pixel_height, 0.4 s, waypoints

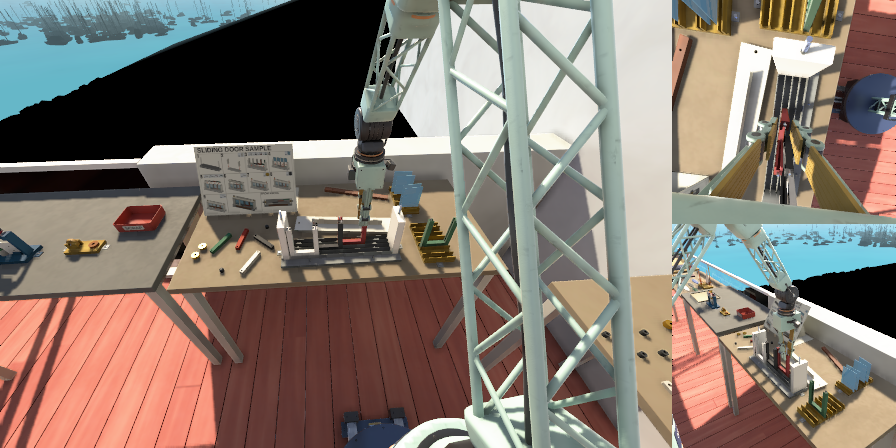R 97 620 686, 0 100 0, 7 0 -100, 27. Base. Camera 782, 0 69 72, 100 0 0

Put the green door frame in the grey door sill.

R365204217500500500502
